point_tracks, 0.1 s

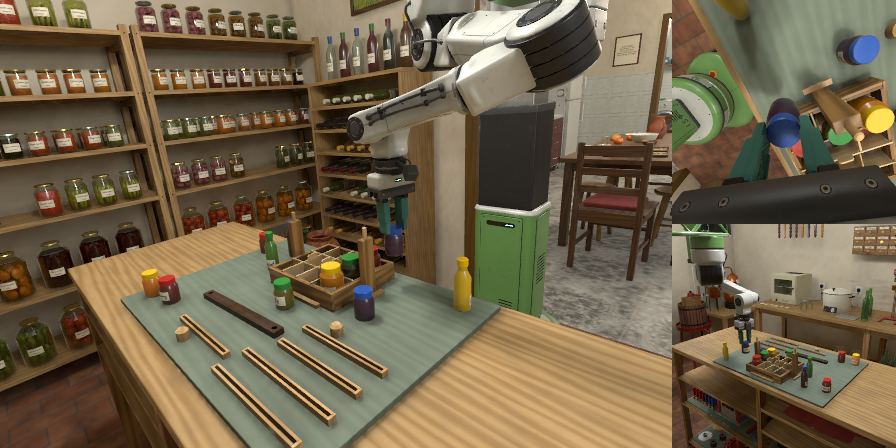R 129 4 846, 9 95 29, -86 22 -45, 36. Base. Camera 430, -9 -95 -29
0: (389.5, 172.0, 0.811)
1: (402.0, 222.1, 0.859)
2: (382.3, 227.6, 0.834)
base: (0.000, 0.000, 0.000)

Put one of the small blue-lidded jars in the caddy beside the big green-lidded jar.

0: (369.5, 161.8, 0.833)
1: (376.4, 212.7, 0.874)
2: (369.5, 214.7, 0.863)
